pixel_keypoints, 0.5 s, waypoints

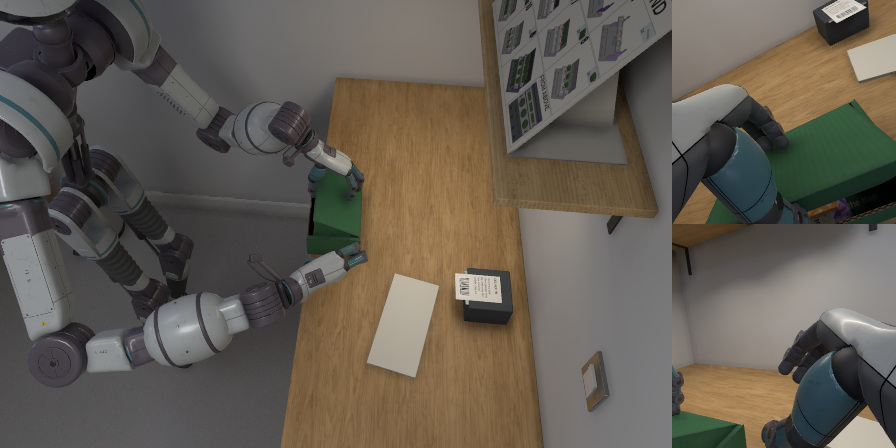R 12 75 1409, 35 -21 91, 87 -28 -40, 61, tips 21 17 153, 30 98 155, 6 98 155. L -9 -86 1594, -4 66 75, -100 -2 -4, 79, tips 21 -8 154, 30 -102 155, 6 -113 154. Base. Camera 2220, 0 -59 -81

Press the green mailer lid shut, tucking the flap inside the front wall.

R487566502492551500517539503t499500500i500500500m500500500 L499407504482453503511454504t502479499i499512499m500513499 B500500500
